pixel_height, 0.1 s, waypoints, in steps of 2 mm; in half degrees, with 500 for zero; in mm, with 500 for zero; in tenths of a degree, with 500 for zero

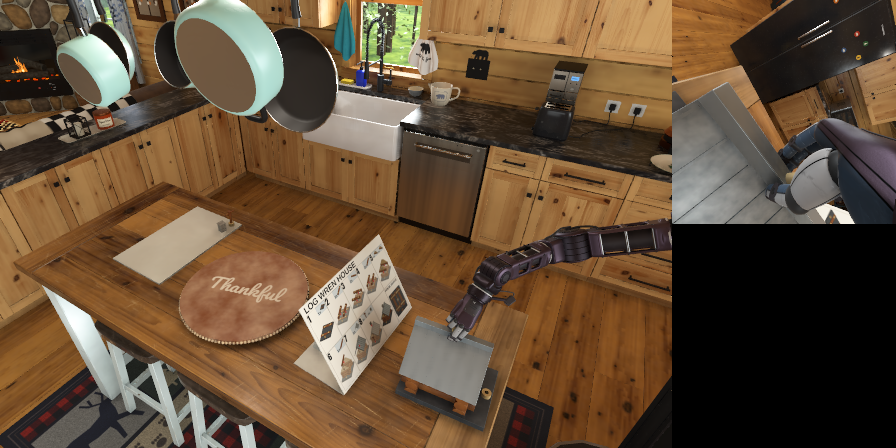R 306 905 767, -36 92 14, -47 -5 -88, 13, tips 12 26 104, 20 51 106, 6 52 105, -9 36 47, -18 35 43. Base. Camera 2043, -1 58 82, 100 1 0

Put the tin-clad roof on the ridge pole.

R452334565499504498489t503524490i498487495m499490496r500500500l500500500 B499500500
